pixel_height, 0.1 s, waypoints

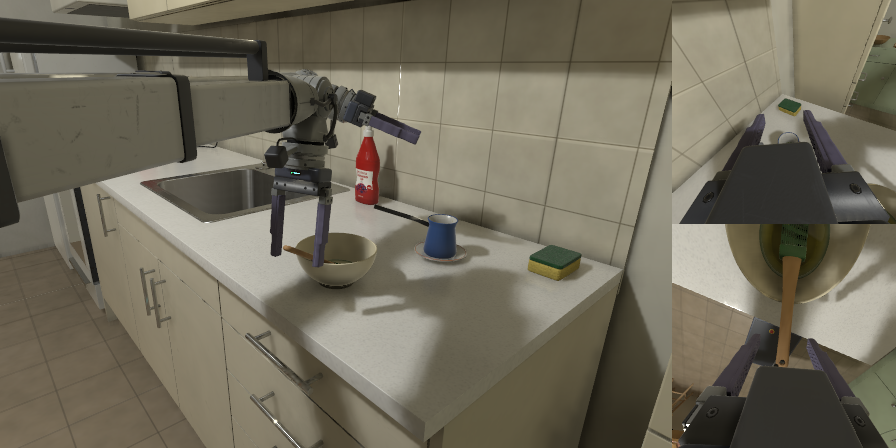R -61 279 630, -9 98 -16, 87 0 -50, 69. L 154 130 871, 91 35 -22, -23 0 -97, 56. Camera 381, 0 34 94, 100 0 0

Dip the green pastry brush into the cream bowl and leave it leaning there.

R275268098511500494511 L412135251500500500500
